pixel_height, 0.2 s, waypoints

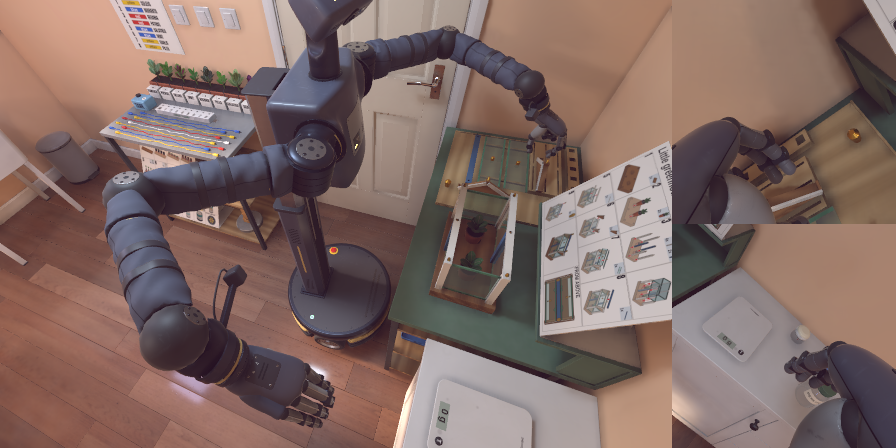R -113 554 111, 0 100 0, 96 0 -26, 96, tips 15 -12 123, 21 106 124, 4 106 125, -13 107 122, -28 104 102. L 584 691 788, -1 100 0, -93 -1 36, 37, tips 15 -21 124, 23 -73 125, 6 -73 125, -10 -40 66, -22 -40 59. Base. Camera 913, -6 79 61, 100 8 0

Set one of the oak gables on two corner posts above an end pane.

R293382358500500500500t500500500i500500500r500500500 L546148201500495501499t500500500i500500500m500500500r500499499l500500500 B500500500
